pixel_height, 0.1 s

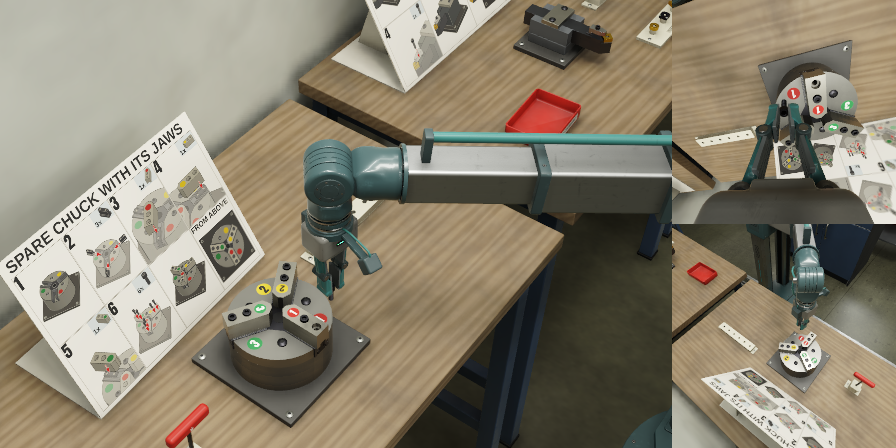R -15 1212 1053, 0 100 1, -76 1 -66, 11. Base. Camera 1390, 0 72 70, 100 1 0

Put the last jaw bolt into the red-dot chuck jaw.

R317300181499501500489
